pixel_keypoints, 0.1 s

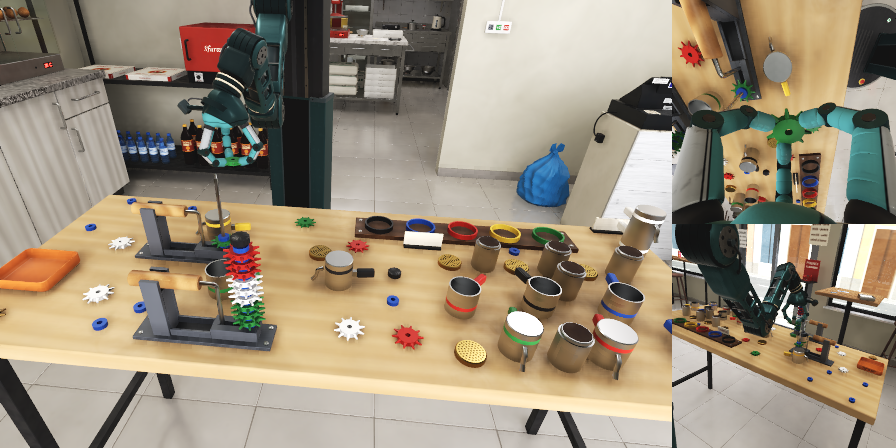R -234 -133 865, -3 86 51, 66 -37 66, 33, tips 0 -20 135, 24 14 136, -24 14 136. Base. Camera 521, 3 -86 -51

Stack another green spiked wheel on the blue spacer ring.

R381311430381402440396395430t500501499i496498498m503498499
